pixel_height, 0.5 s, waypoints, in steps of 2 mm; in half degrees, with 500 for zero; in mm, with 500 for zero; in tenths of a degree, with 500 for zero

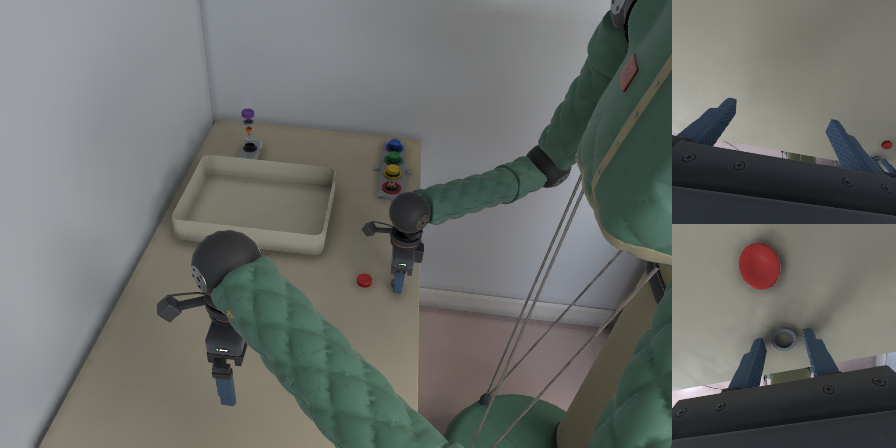R 191 985 943, 0 100 0, 12 0 99, 46. L -114 728 515, 0 100 0, 12 0 99, 110. Base. Camera 1803, 3 65 76, 100 -4 0

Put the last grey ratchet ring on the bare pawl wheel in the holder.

R397279408499500499469 L237362537500500500500 B500500500
